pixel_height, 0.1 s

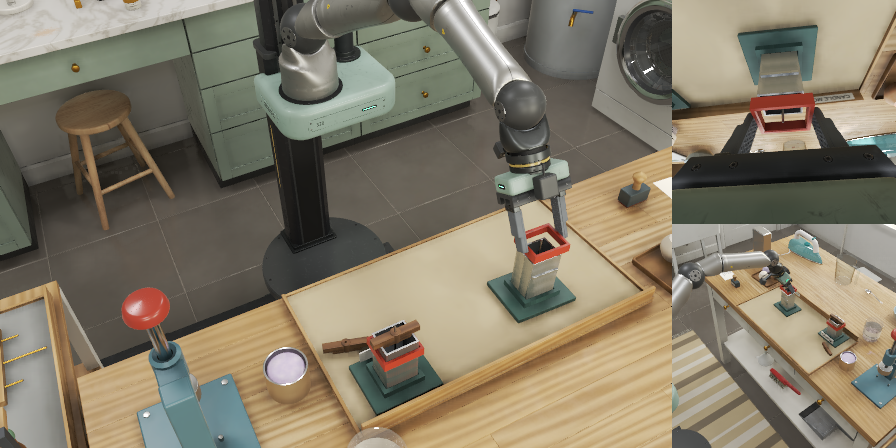R 293 752 751, 18 88 -44, 92 0 39, 67. Base. Camera 898, -4 68 73, 100 6 0

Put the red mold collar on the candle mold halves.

R540237145500500500490 B500500500
